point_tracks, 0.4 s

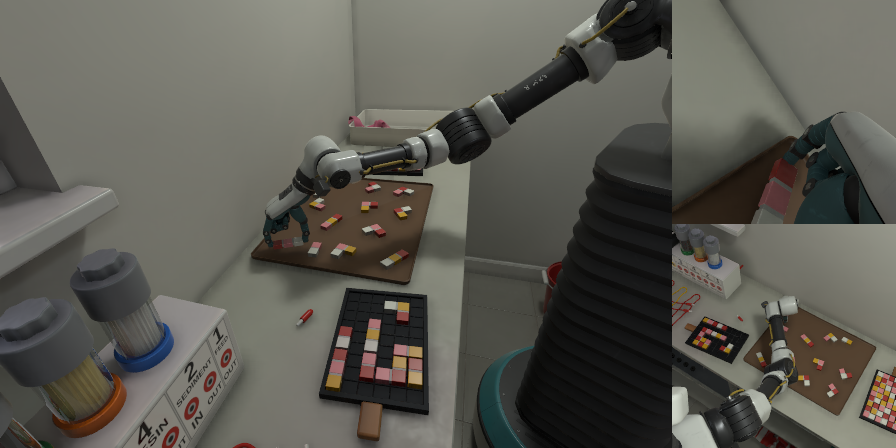R -117 38 854, 5 84 54, -98 13 -11, 46, tips 15 4 124, 15 86 126, 7 44 67, -10 40 59, -21 40 54. Base. Camera 526, -7 -84 -53
0: (279.2, 194.8, 0.790)
1: (299.6, 237.1, 0.858)
2: (272.3, 240.9, 0.851)
3: (0.015, 0.004, 0.124)
4: (0.015, 0.086, 0.126)
5: (0.007, 0.044, 0.067)
6: (-0.010, 0.040, 0.059)
7: (-0.021, 0.040, 0.054)
base: (0.000, 0.000, 0.000)

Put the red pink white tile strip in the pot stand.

0: (293.9, 199.1, 0.720)
1: (311.7, 246.2, 0.785)
2: (288.8, 247.7, 0.784)
3: (0.015, 0.017, 0.124)
4: (0.015, 0.074, 0.125)
5: (0.007, 0.044, 0.063)
6: (-0.010, 0.041, 0.057)
7: (-0.021, 0.041, 0.052)
